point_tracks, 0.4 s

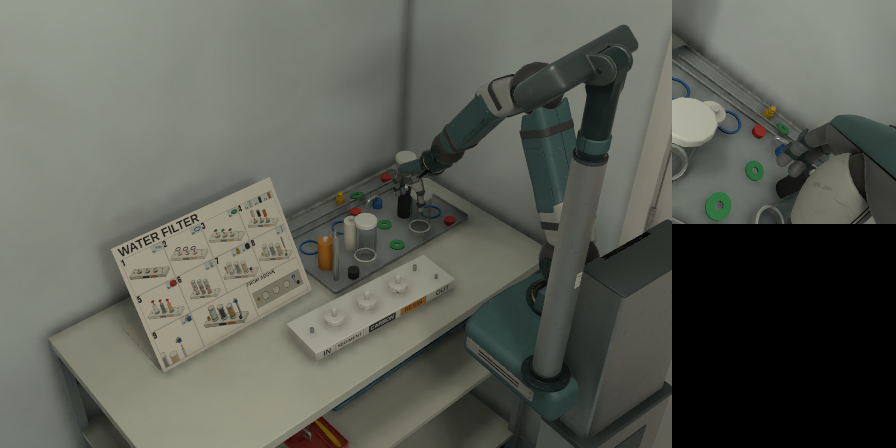R 184 -61 2064, 1 80 60, -50 -52 69, 71, tips 15 4 125, 24 90 126, 6 90 125. Base. Camera 1378, -1 -79 -61
0: (411.4, 157.7, 1.992)
1: (419.7, 207.8, 2.033)
2: (399.0, 189.5, 2.096)
3: (0.015, 0.004, 0.125)
4: (0.024, 0.090, 0.126)
5: (0.006, 0.090, 0.125)
base: (0.000, 0.000, 0.000)

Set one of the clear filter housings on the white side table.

0: (422.1, 140.3, 2.059)
1: (428.0, 189.8, 2.097)
2: (411.2, 171.4, 2.165)
3: (0.015, 0.003, 0.125)
